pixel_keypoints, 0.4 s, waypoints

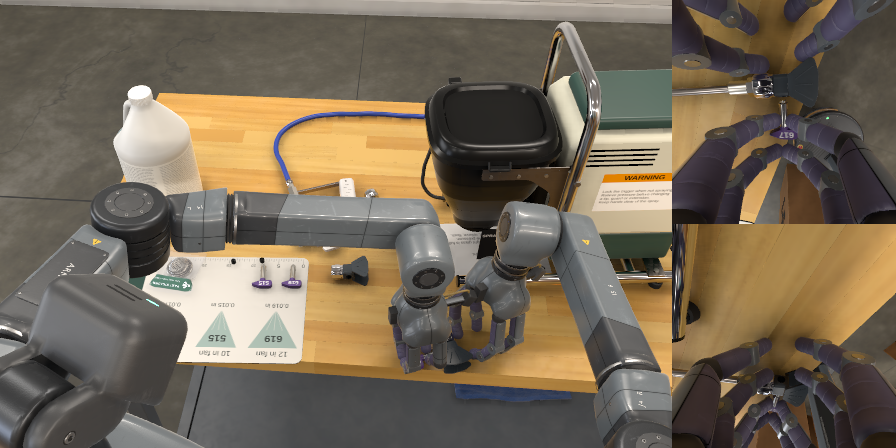R 252 204 1252, -16 74 65, 50 63 -59, 28, tips 22 -24 176, 22 23 176, -22 23 176, -22 -24 176. L 142 230 1226, 4 67 74, 23 72 -66, 4, tips 22 10 175, 22 -13 176, -22 -9 175, -22 6 175. Camera 1090, -2 -67 -74

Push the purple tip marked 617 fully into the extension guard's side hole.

R659600500630651501648684499t500500500i500501500m500499500r500500500 L583635500582700502579687499t500496499i499506497m500506498r500493497
